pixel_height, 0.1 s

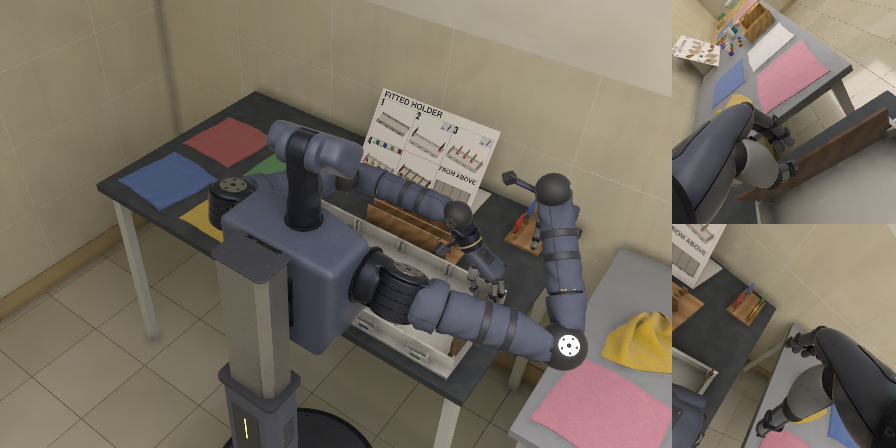R 511 1017 1148, 0 100 0, 59 0 81, 96, tips 15 -12 123, 21 106 124, 4 106 125, -13 107 122, -28 104 102. L 390 1202 1110, 3 100 -4, -79 5 61, 17, tips 15 -31 124, 23 -63 126, 6 -62 125, -10 -41 64, -22 -39 58. Base. Camera 1336, 2 66 75, 100 -2 0

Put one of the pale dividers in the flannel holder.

R544231319 L482295135500500500501t500500500i500499500m500500500r500500503l501500502 B500500500
